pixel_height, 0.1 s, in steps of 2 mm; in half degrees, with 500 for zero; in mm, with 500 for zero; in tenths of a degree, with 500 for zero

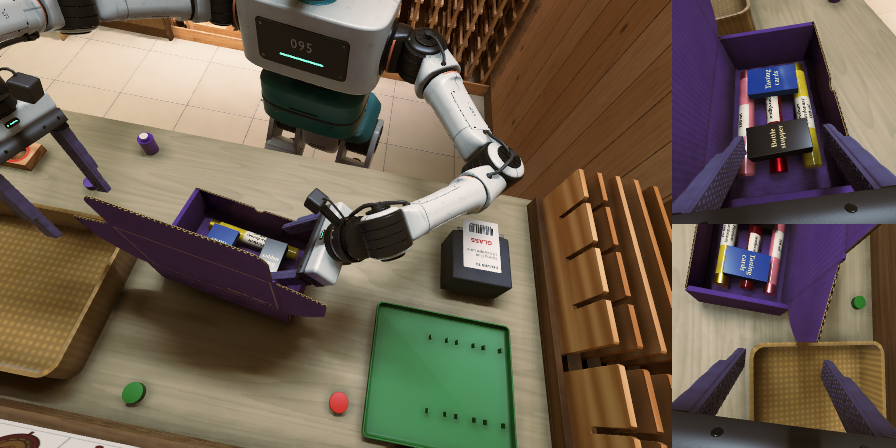R -378 513 292, 20 94 -26, -32 -19 -93, 95. L -57 613 265, -61 76 20, 31 0 95, 97. Base. Camera 1555, 7 88 47, 100 -8 0

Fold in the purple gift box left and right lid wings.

R076205521 L290242487506482498497 B500500500
